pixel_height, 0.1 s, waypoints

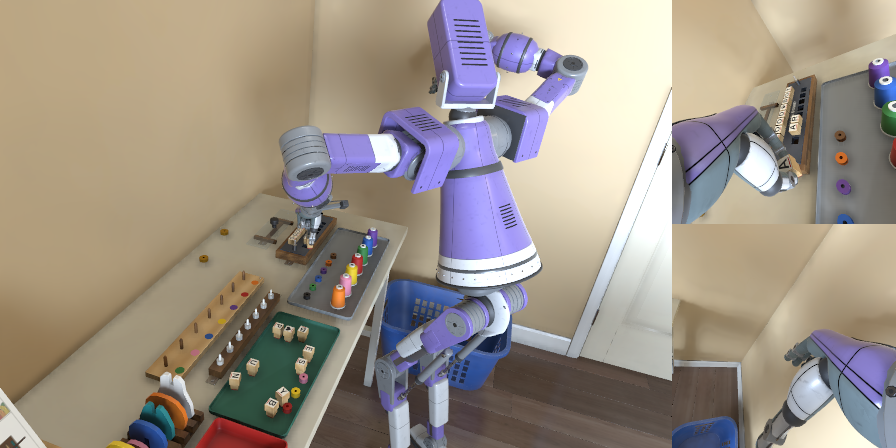R 421 452 1816, 0 100 0, -59 0 80, 96, tips 15 -12 123, 21 106 124, 4 106 125, -13 107 122. L -17 778 1309, 0 100 0, 23 -1 -97, 9, tips 15 -29 124, 17 -61 125, 6 -45 63, -10 -43 56. Base. Camera 893, 4 48 87, 100 -8 0

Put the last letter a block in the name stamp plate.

R443094441500500500500 L310227115500521501491t503483495i501515495m500500500r500499500 B500500500
